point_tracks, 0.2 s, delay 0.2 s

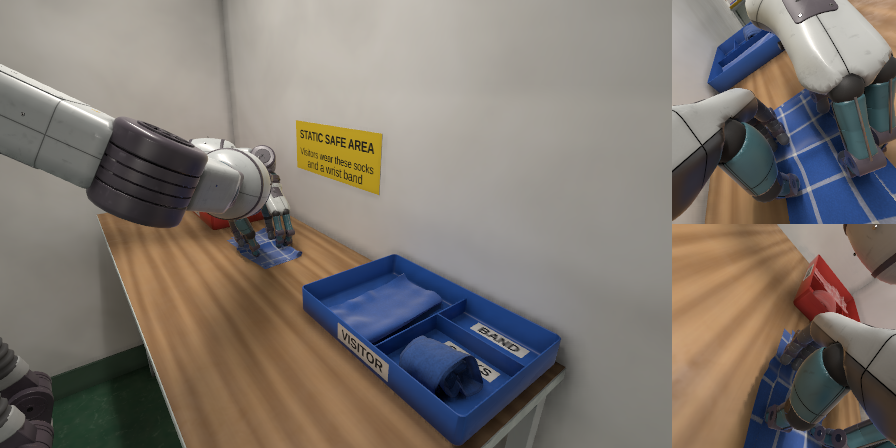R -261 63 1094, 15 87 48, -59 -31 74, 68, tips 22 13 153, 30 101 155, 6 102 155. L -189 45 1148, -2 94 34, -58 -29 76, 47, tips 21 -24 153, 30 -92 154, 6 -92 154. Base. Camera 477, 1 -93 -36
0: (236.7, 208.7, 1.037)
1: (254.0, 249.5, 1.061)
2: (241.9, 239.0, 1.127)
3: (0.022, 0.013, 0.153)
4: (0.030, 0.101, 0.155)
5: (0.006, 0.102, 0.155)
10: (273.8, 200.5, 1.107)
11: (270.3, 233.8, 1.174)
12: (280.1, 240.6, 1.123)
13: (0.021, -0.024, 0.153)
14: (0.030, -0.092, 0.154)
15: (0.006, -0.092, 0.154)
base: (0.000, 0.000, 0.000)

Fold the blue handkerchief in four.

0: (238.5, 205.2, 1.037)
1: (255.0, 246.5, 1.060)
2: (242.9, 236.4, 1.126)
3: (0.021, 0.013, 0.153)
4: (0.030, 0.102, 0.154)
10: (273.9, 199.5, 1.107)
11: (270.2, 232.9, 1.174)
12: (280.2, 239.7, 1.122)
13: (0.021, -0.024, 0.154)
15: (0.006, -0.091, 0.154)
